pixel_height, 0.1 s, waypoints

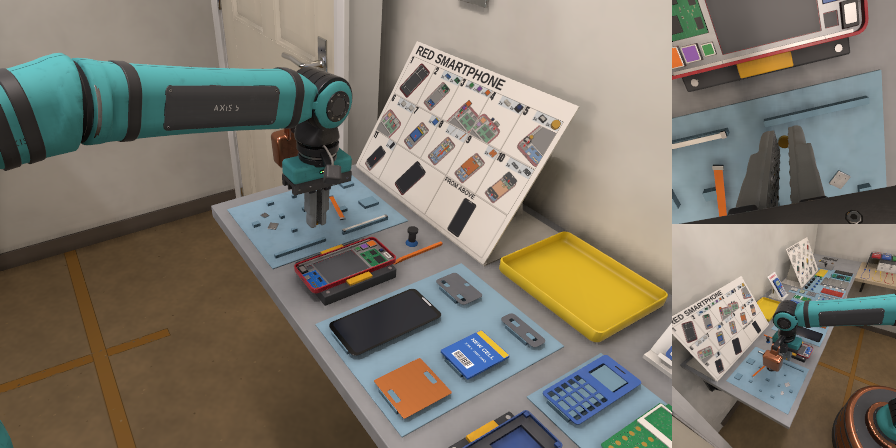R -37 539 799, -4 100 -2, -86 -4 -51, 9. Camera 594, 0 57 82, 100 0 0

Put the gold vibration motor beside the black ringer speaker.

R311239052497500505499
